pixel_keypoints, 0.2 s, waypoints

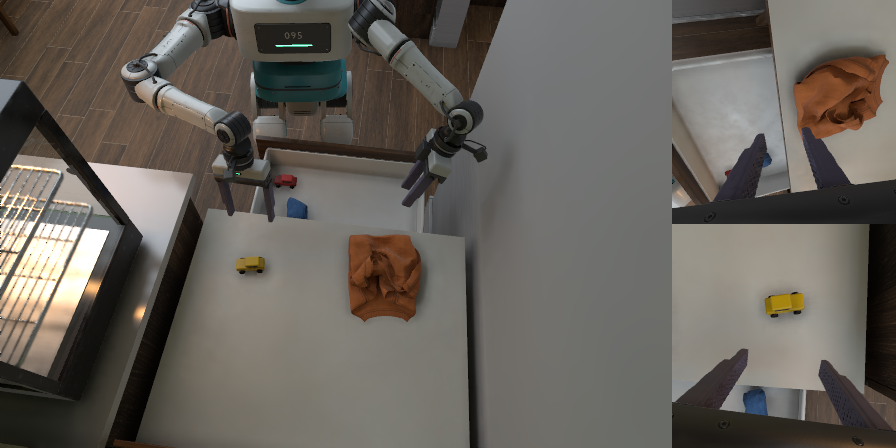R -222 -28 1159, 1 70 72, -98 -15 16, 100. L 184 -79 1140, -36 58 73, -8 77 -64, 50. Base. Camera 1829, 1 -50 -87

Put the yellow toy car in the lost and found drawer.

R404467491436519497387521477 L594406500570468500570438500 B501500500
